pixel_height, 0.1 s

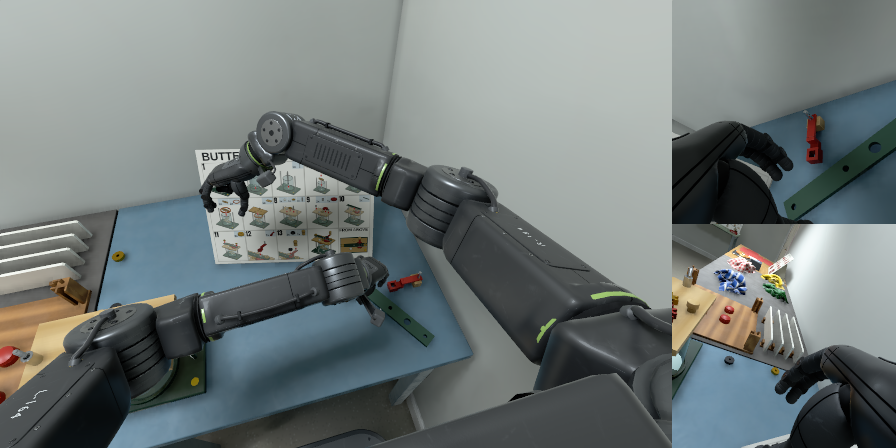R -216 475 411, -18 96 -20, -98 -16 12, 46, tips 13 10 104, 20 68 105, 5 69 105, -9 34 55, -18 33 50. L 72 611 300, -2 100 0, -64 -1 -77, 44, tips 13 -11 104, 20 -68 105, 5 -67 105, -8 -34 56, -18 -33 51. Base. Camera 739, 0 79 62, 100 0 0

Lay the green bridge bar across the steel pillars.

R226207264500500500499t500500500i500501500r500500499l500500500 L386296076500505498499t500500500i500500500r500500500l500500500 B500500500
